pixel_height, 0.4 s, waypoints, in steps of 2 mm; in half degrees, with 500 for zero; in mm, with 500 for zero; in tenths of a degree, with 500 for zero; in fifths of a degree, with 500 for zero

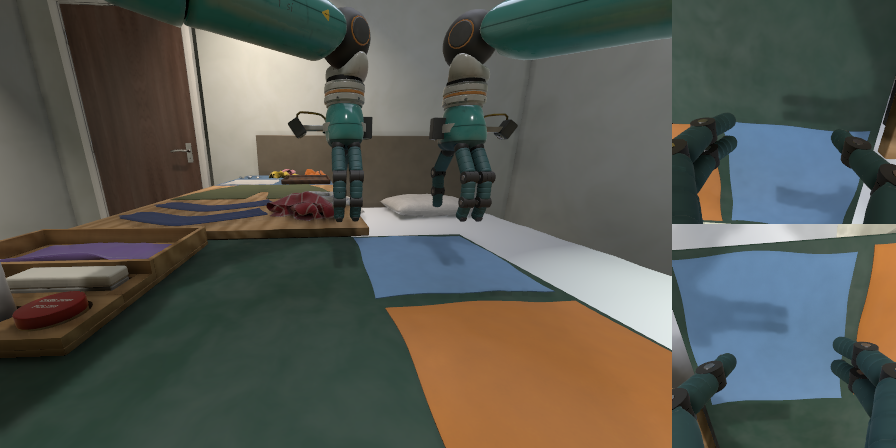R 192 77 414, 0 100 -2, 6 -2 -100, 88, tips 0 -53 145, 12 52 147, -12 52 147. L 13 76 406, 0 100 -4, -6 4 100, 88, tips 0 53 146, 12 -52 147, -12 -52 147. Base. Head 0 15. Camera 983, 0 26 97, 100 0 0

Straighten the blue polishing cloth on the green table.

R492209447498497500501t500500500i500500500m500500499 L379210448499497500500t500500500i500500500m500500500
